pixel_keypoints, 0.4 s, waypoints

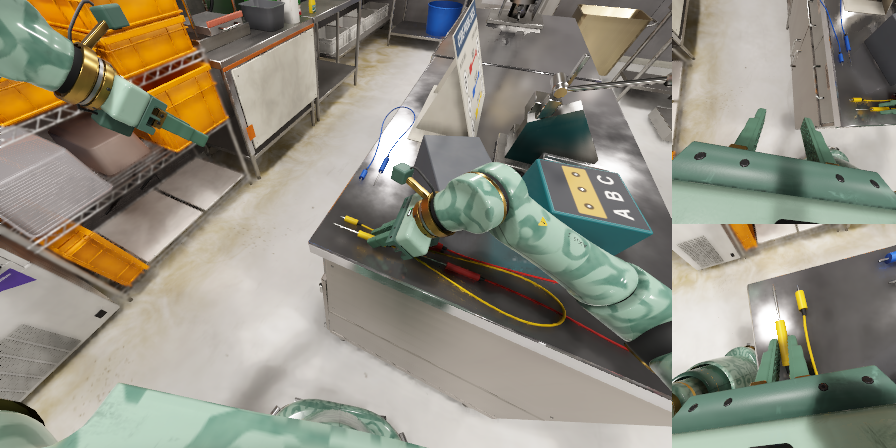R 81 27 478, -53 29 80, 44 -71 55, 13. L -254 -160 418, 38 13 92, 77 50 -39, 50. Base. Camera 428, 0 -61 -79

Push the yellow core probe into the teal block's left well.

R621454355559497404562484388 L266295500 B500499500
